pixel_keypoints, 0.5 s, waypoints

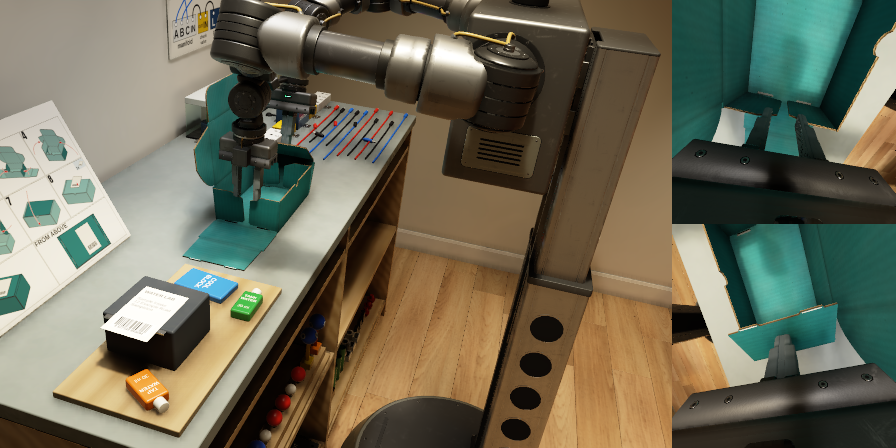R -120 -197 1482, -15 97 22, -94 -20 27, 0. L -188 -67 1310, -10 87 48, 96 22 -20, 33. Base. Camera 663, 8 -88 -47

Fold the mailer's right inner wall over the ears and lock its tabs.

R440327458440403475433401474 L411382504423465503397456504 B500500500
